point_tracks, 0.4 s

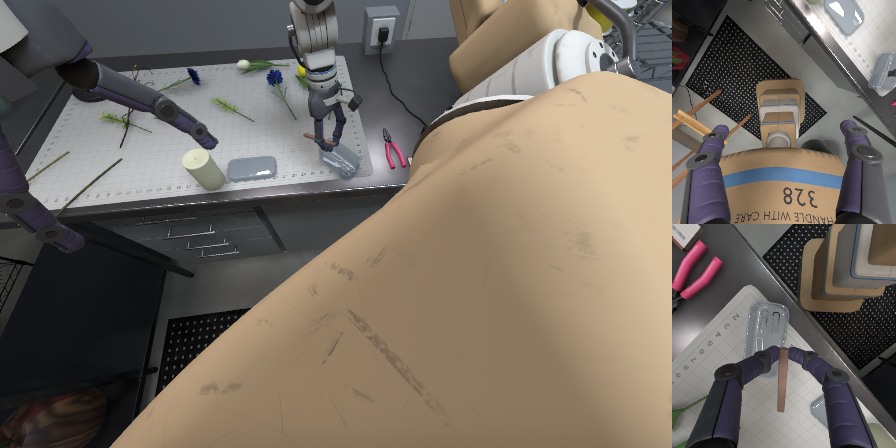R -9 -202 565, 11 52 85, -61 71 -36, 5, tips 0 -11 146, 0 11 146. L -187 -40 216, 0 44 90, 61 -71 35, 126, tips 0 75 146, 0 -74 147. Camera 532, 0 -43 -90
0: (324.1, 95.0, 0.463)
1: (334.5, 140.0, 0.569)
2: (328.4, 145.8, 0.560)
3: (0.000, -0.011, 0.146)
4: (0.000, 0.011, 0.146)
10: (-53.3, 31.2, 0.108)
11: (202.9, 137.4, 0.241)
12: (63.2, 237.4, 0.190)
13: (0.000, 0.075, 0.146)
14: (0.000, -0.074, 0.147)

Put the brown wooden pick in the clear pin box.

0: (339.0, 99.6, 0.474)
1: (347.4, 144.5, 0.577)
2: (342.2, 148.7, 0.570)
3: (0.000, 0.001, 0.140)
4: (0.000, -0.008, 0.137)
10: (-53.3, 31.4, 0.108)
11: (202.9, 137.3, 0.241)
12: (63.3, 237.4, 0.190)
